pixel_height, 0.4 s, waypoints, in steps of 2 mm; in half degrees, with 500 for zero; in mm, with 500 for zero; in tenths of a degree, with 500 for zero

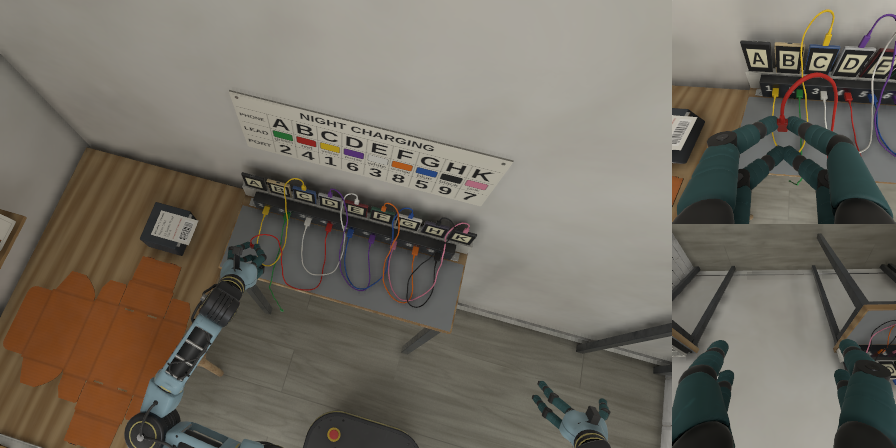R 508 1171 0, 16 82 55, -96 0 28, 112, tips 19 -66 131, 19 66 131, -19 66 131, -19 -66 131. L -217 1227 355, 17 65 74, 98 -1 -22, 5, tips 18 9 130, 19 -12 130, -19 -5 130, -19 5 130. Base. Camera 2227, 0 94 33, 100 0 0

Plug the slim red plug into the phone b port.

R569401528t500500500i500500500m500500500r500500500 L267197509511506499495t500479489i500536475m500531477r500469477 B500500500
